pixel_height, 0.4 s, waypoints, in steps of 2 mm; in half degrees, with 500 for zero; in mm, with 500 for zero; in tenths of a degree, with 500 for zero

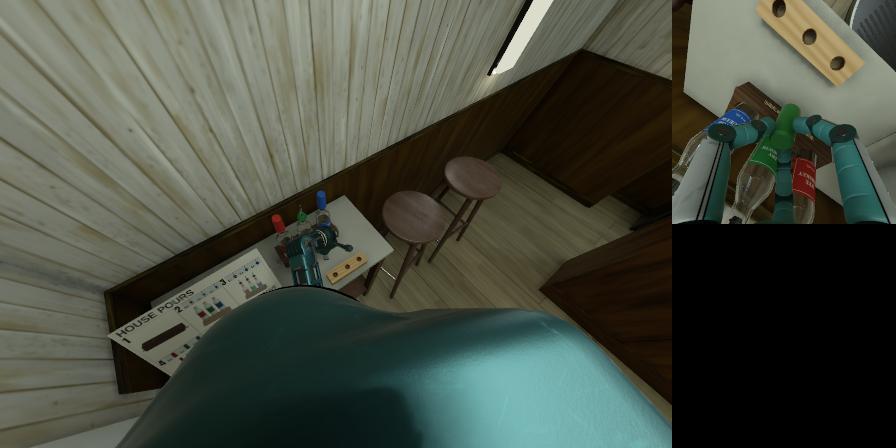R -46 765 372, -1 96 29, -75 18 -64, 26, tips 0 -21 152, 18 10 152, -19 11 152. Base. Camera 1708, 0 85 52, 100 0 0

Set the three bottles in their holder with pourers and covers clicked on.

R316225527503493500485t500516493i480489489m519489490 B500500500
